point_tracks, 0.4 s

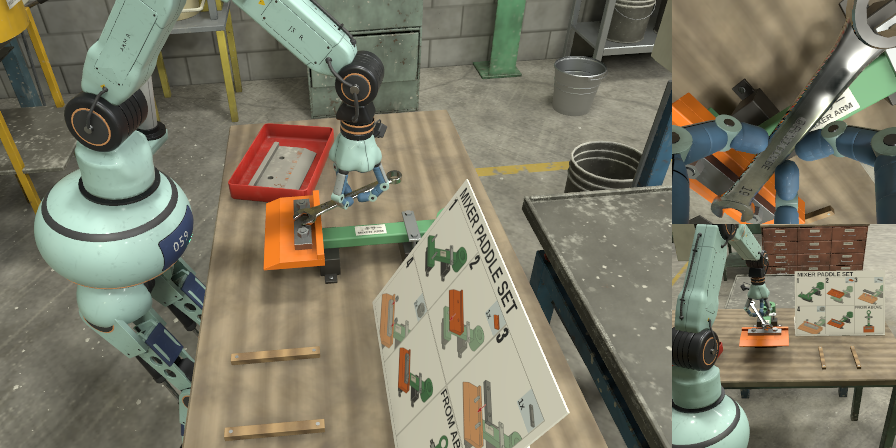R 32 -45 1118, -3 79 62, 46 56 -69, 20, tips 0 -21 132, 13 10 129, -13 10 130. Base. Camera 783, -4 -78 -62
0: (354.8, 145.9, 1.044)
1: (346.6, 194.4, 1.132)
2: (356.5, 205.5, 1.105)
3: (0.000, -0.021, 0.132)
4: (0.013, 0.010, 0.129)
5: (-0.013, 0.010, 0.130)
base: (0.000, 0.000, 0.000)

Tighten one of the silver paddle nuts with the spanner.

0: (339.0, 136.0, 1.068)
1: (335.2, 187.2, 1.149)
2: (345.2, 191.6, 1.136)
3: (0.000, -0.015, 0.128)
4: (0.012, 0.007, 0.128)
5: (-0.011, 0.007, 0.128)
